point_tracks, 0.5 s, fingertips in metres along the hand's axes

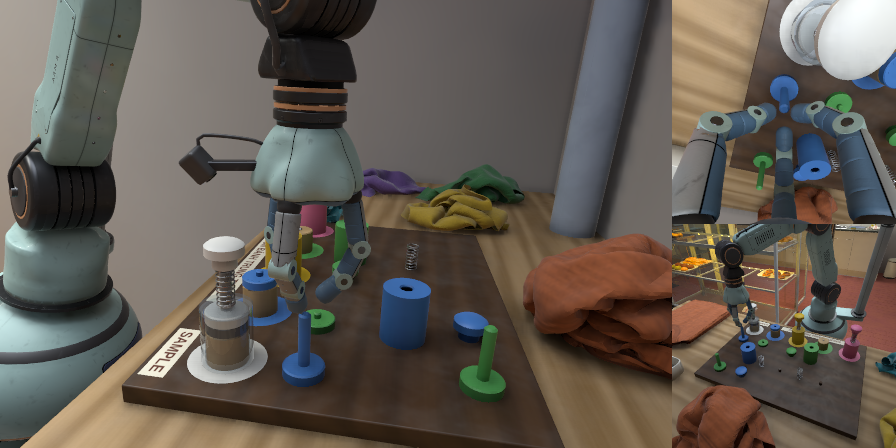R -28 60 413, -4 95 31, 32 -28 90, 18, tips 0 -18 146, 14 8 146, -15 9 146. Base. Camera 297, 4 -95 -31
0: (307.9, 158.3, 0.375)
1: (296.2, 296.9, 0.395)
2: (312.1, 279.8, 0.430)
3 thumb: (0.000, -0.018, 0.146)
4 index: (0.014, 0.008, 0.146)
5 middle: (-0.015, 0.009, 0.146)
base: (0.000, 0.000, 0.000)

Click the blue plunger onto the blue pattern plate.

0: (307.8, 168.1, 0.378)
1: (295.2, 306.4, 0.396)
2: (313.0, 286.5, 0.435)
3 thumb: (0.000, -0.019, 0.147)
4 index: (0.016, 0.010, 0.147)
5 middle: (-0.017, 0.010, 0.147)
